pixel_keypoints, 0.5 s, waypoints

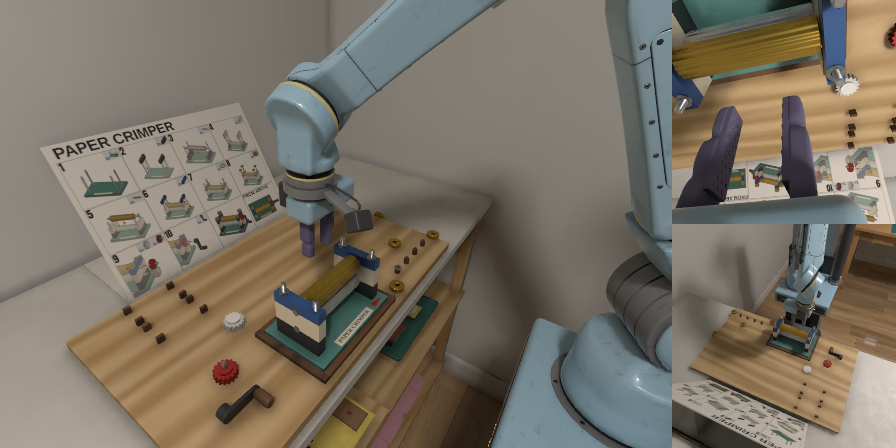R -36 32 518, -3 85 52, -58 41 -70, 31. Camera 1277, 2 -85 -52

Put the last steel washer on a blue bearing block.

R561417700560504673547523684
